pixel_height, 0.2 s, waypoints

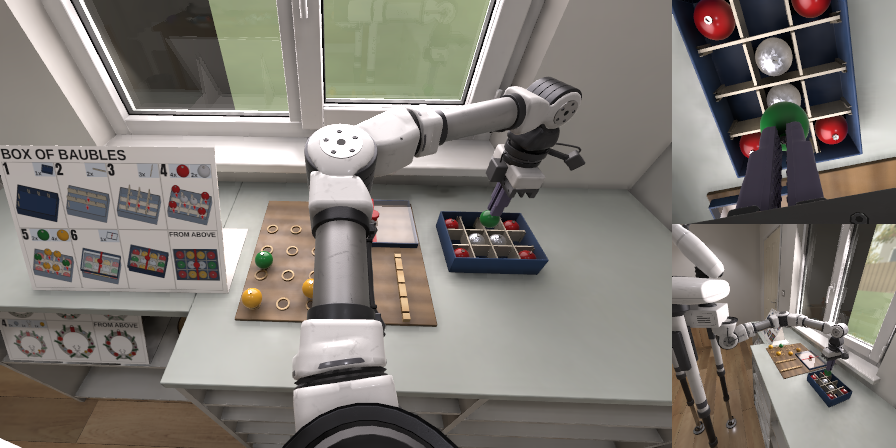R 340 426 473, 0 100 0, -3 0 -100, 6. Base. Head 16 45. Camera 559, 0 71 71, 100 0 0

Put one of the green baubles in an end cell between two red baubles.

R519208131501500499501 B500500500
